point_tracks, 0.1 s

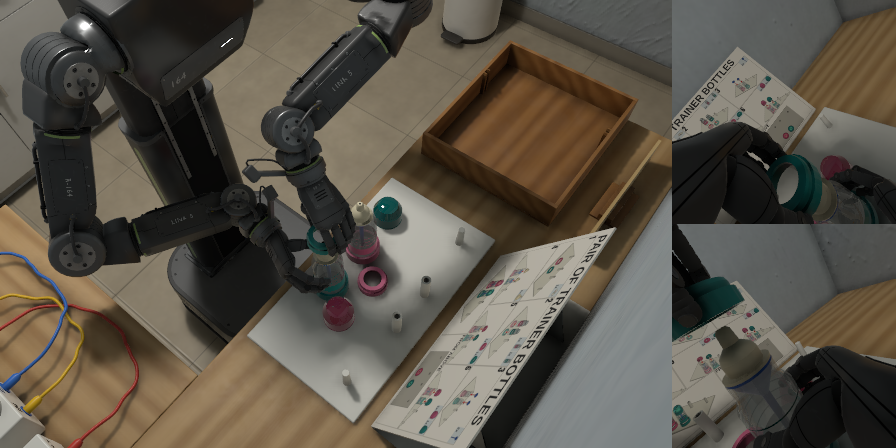R -19 78 1114, 96 21 20, -8 85 -51, 51, tips 13 8 105, 18 71 105, 3 72 105, -11 71 102, -23 67 92. L -21 21 1018, 6 52 85, -54 -70 47, 52, tips 12 -7 105, 17 -72 105, 4 -72 105, -10 -66 102, -23 -68 92. Base. Camera 1074, -6 -52 -85
0: (261.2, 252.4, 1.090)
1: (326.4, 248.6, 1.132)
2: (323.0, 282.6, 1.096)
3: (0.013, 0.008, 0.105)
4: (0.018, 0.071, 0.105)
5: (0.003, 0.072, 0.105)
6: (-0.011, 0.071, 0.102)
7: (-0.023, 0.067, 0.092)
10: (316.1, 195.5, 0.916)
11: (311.2, 220.3, 1.035)
12: (333.9, 250.5, 1.001)
13: (0.012, -0.007, 0.105)
14: (0.017, -0.072, 0.105)
15: (0.004, -0.072, 0.105)
16: (-0.010, -0.066, 0.102)
17: (-0.023, -0.068, 0.092)
base: (0.000, 0.000, 0.000)

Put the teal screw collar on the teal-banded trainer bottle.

0: (261.3, 252.4, 1.090)
1: (326.1, 252.0, 1.129)
2: (323.5, 278.9, 1.100)
3: (0.016, 0.050, 0.092)
4: (0.018, 0.047, 0.100)
5: (0.003, 0.058, 0.102)
6: (-0.010, 0.064, 0.102)
10: (316.2, 197.5, 0.919)
11: (313.4, 224.9, 1.035)
12: (331.6, 249.0, 1.008)
13: (0.013, -0.025, 0.103)
14: (0.016, -0.060, 0.104)
15: (0.003, -0.066, 0.104)
